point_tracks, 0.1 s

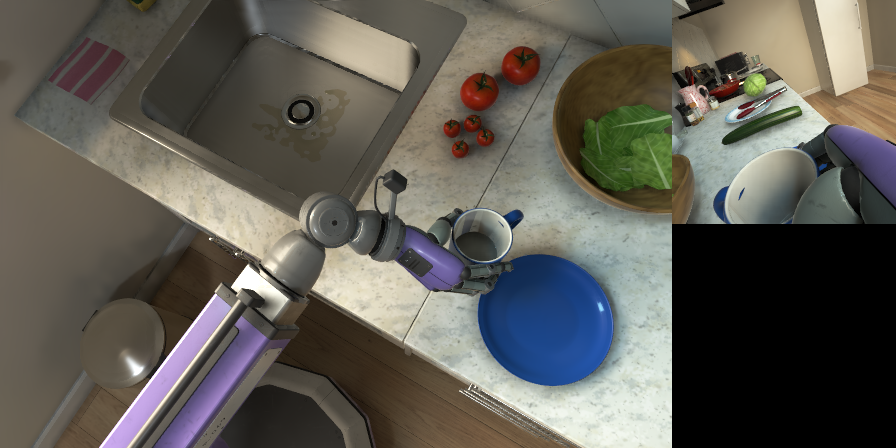R 208 28 733, 80 -25 55, 47 82 -32, 72, tips 14 1 123, 22 91 122, 4 85 123, -12 86 120, -28 84 106. Camera 858, -13 -31 -94
0: (423.0, 267.9, 0.667)
1: (465.2, 216.1, 0.748)
2: (502.3, 270.7, 0.718)
3: (0.014, 0.001, 0.123)
4: (0.022, 0.091, 0.122)
5: (0.004, 0.085, 0.123)
6: (-0.012, 0.086, 0.120)
7: (-0.028, 0.084, 0.106)

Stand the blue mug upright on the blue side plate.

0: (464.3, 303.0, 0.655)
1: (507.6, 252.8, 0.733)
2: (539.5, 301.0, 0.707)
3: (0.018, 0.043, 0.115)
4: (0.022, 0.071, 0.124)
5: (0.005, 0.069, 0.121)
6: (-0.012, 0.079, 0.120)
